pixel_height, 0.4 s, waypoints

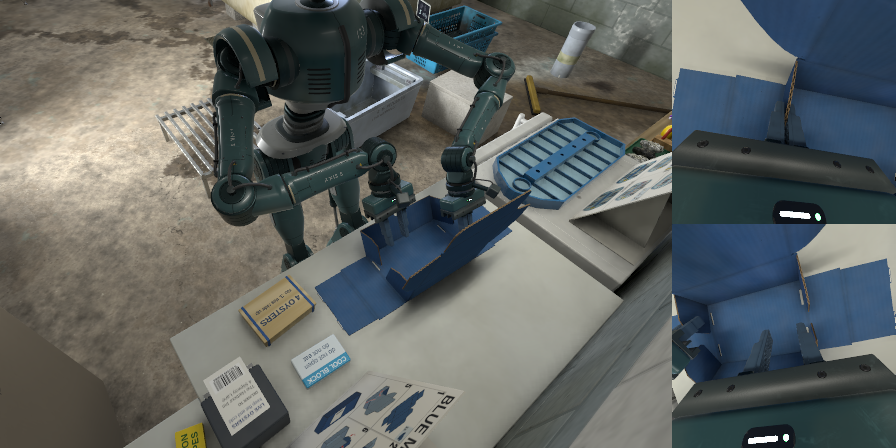R 172 682 540, 31 90 -32, -82 8 -56, 35. L 376 753 605, 28 85 -44, -84 1 -54, 2. Base. Camera 802, 3 77 64, 100 -4 0

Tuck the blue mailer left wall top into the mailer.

R382239113496500510500 L464236041503501500498 B500500500
